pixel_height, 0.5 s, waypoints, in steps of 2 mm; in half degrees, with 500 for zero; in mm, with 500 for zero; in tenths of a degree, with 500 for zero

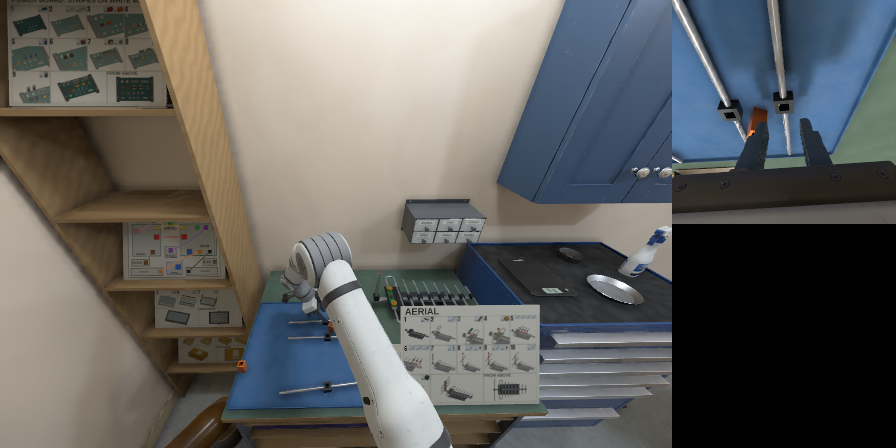R -48 759 584, 46 89 2, -6 0 100, 34. Base. Camera 1619, 0 51 86, 100 0 0

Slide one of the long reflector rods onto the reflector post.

R323318411500500500500 B500500500
